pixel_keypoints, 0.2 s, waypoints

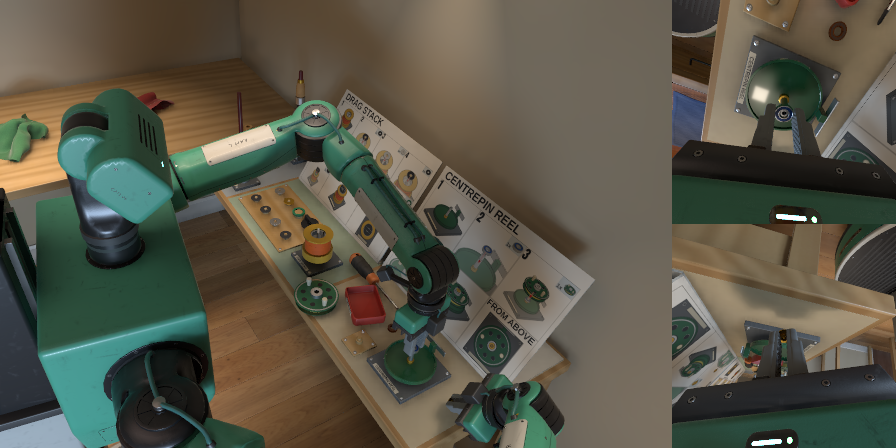R 226 338 1036, -38 23 90, -64 64 -43, 8. L 156 241 1097, -6 77 63, 73 -39 55, 21. Base. Camera 949, 6 -77 -63

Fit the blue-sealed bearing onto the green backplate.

R658771500621759498615771502 L587621504579678499574686509 B500500500
